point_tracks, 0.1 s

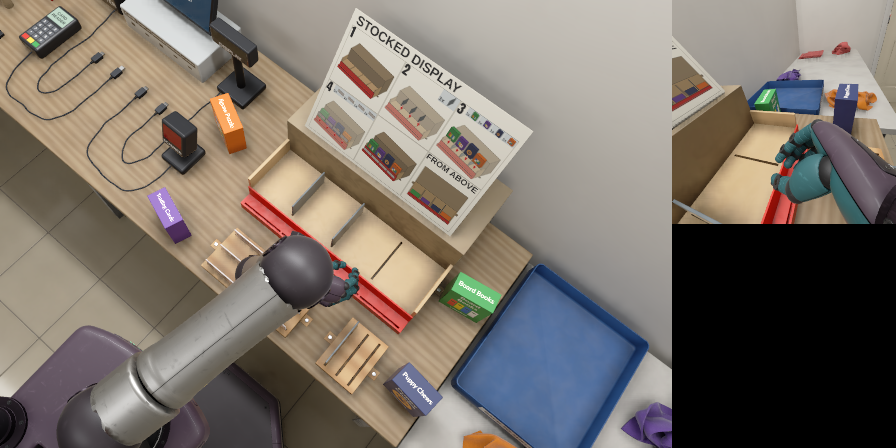R 25 101 1216, 43 -26 87, 78 58 -21, 14, tips 15 32 125, 21 61 126, 4 61 125, -13 62 121, -27 64 109. Base. Camera 1322, 7 -35 -94
0: (322.2, 287.9, 1.112)
1: (340.3, 263.9, 1.219)
2: (352.4, 273.1, 1.212)
3: (0.015, 0.032, 0.125)
4: (0.021, 0.061, 0.126)
5: (0.004, 0.061, 0.125)
6: (-0.013, 0.062, 0.121)
7: (-0.027, 0.064, 0.109)
base: (0.000, 0.000, 0.000)

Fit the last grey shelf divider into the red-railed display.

0: (321.6, 323.1, 1.094)
1: (339.3, 295.7, 1.203)
2: (351.5, 305.4, 1.196)
7: (-0.027, 0.063, 0.109)
